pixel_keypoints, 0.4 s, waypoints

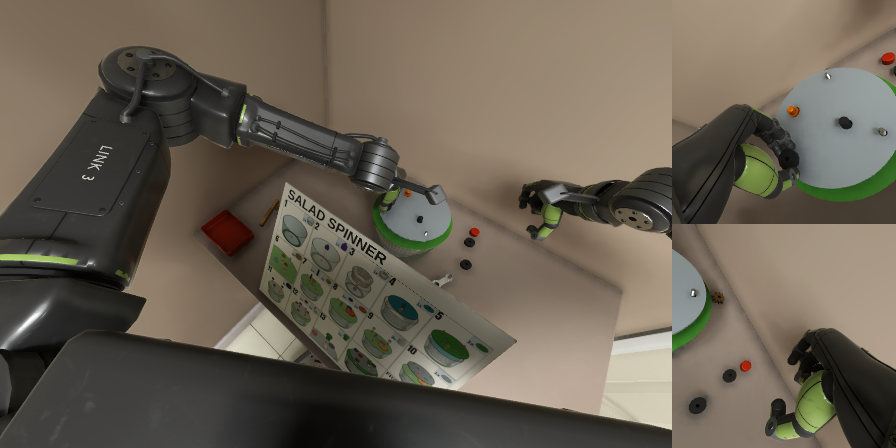R 407 -9 533, 0 56 83, 15 -82 55, 30, tips 16 16 107, 16 77 108, 6 44 75, -10 40 66, -21 40 59. L 120 -48 586, 0 55 83, -48 73 -49, 18, tips 15 -29 124, 24 -62 126, 6 -61 125, -10 -43 56, -22 -41 51. Base. Head 9 56. Camera 604, 0 -56 -83

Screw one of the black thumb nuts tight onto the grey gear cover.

R729435500689505503684481497t500500499i499501500m500499500r500500500l500500500 L560413500545472512553466490t502480494i498512496m500507497r500500500l501501501 B500500500 E502500
